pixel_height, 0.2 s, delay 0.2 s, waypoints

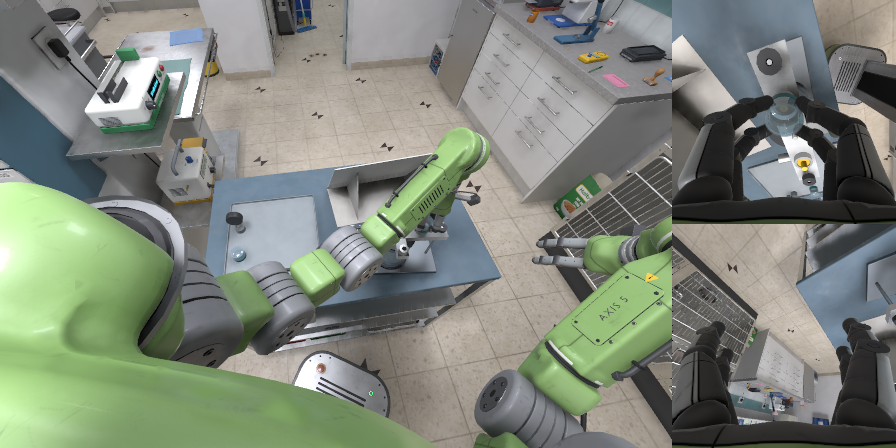R 503 485 215, 30 90 32, -90 15 42, 126, tips 18 -74 147, 18 74 147, -18 74 147, -18 -74 147. L 250 603 396, 0 100 0, -28 0 -96, 23, tips 19 20 145, 18 -19 146, -18 -20 145, -18 20 146. Base. Head 23 57. Camera 825, 0 84 54, 100 0 0

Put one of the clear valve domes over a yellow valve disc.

R582263341501500500500t500500500r500500500 L424222214500500500485t500489496i500516494m501516495r501483494 B500500500 E500500
